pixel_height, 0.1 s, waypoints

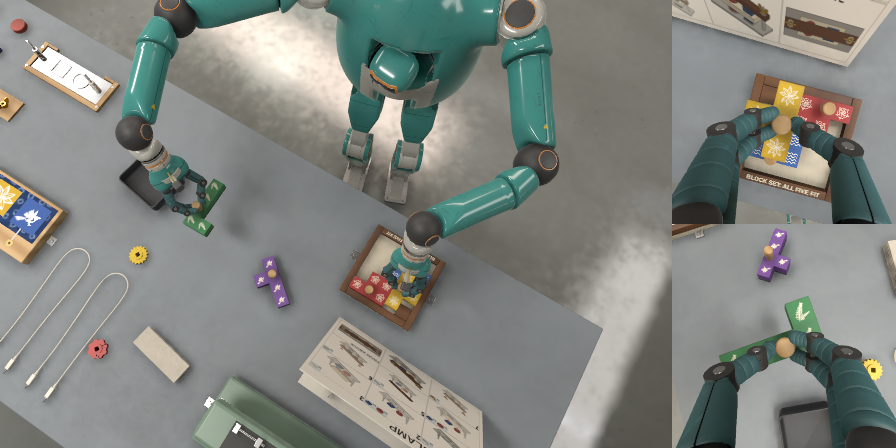R -340 1118 370, 33 87 -36, -74 -1 -67, 11, tips 0 -15 145, 12 13 146, -12 13 147. L 158 1168 176, -9 93 -36, -94 4 33, 11, tips 0 14 145, 12 -13 146, -12 -15 147. Base. Camera 1283, 0 96 27, 100 0 0

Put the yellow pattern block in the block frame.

R195203165500501501489t500527486i500476487m500475488 L400286111500500500489t500474486i500524488m500525488 B500500500
